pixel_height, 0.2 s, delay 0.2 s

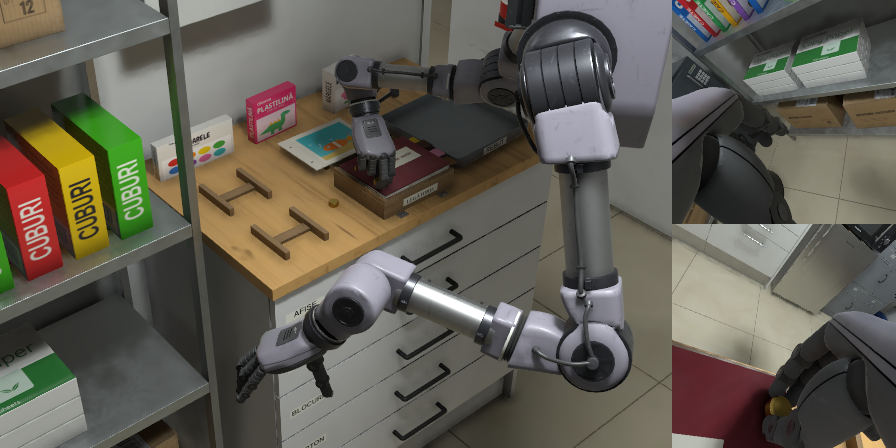R 90 1164 1745, -1 100 0, 34 0 -94, 14, tips 15 31 124, 22 60 125, 5 61 125, -12 42 56, -28 40 51. L -75 1059 1041, 0 100 0, 98 0 -19, 96, tips 15 12 123, 26 -105 124, 5 -106 125, -16 -106 122, -40 -102 103. Base. Camera 1239, 0 59 81, 100 0 0

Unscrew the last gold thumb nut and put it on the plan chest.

R379175080500495499486t502510497i499495498m500494497r500501499l500501500 L287384179500500500500
